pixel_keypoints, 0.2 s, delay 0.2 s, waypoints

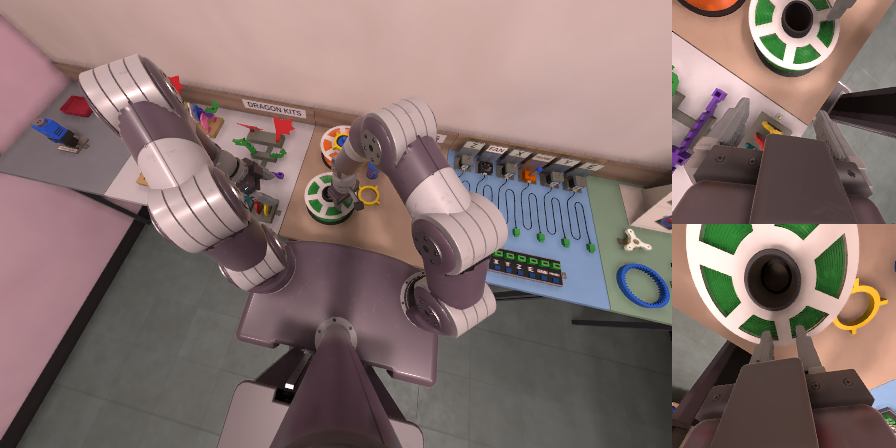R 23 -76 806, -1 36 93, 76 -60 24, 34. L -215 -117 748, 49 25 83, 21 90 -39, 94. Base. Camera 823, 0 -36 -93

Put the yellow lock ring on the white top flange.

R523418474515459472523438482 L405423499437468500433426500 B500500500
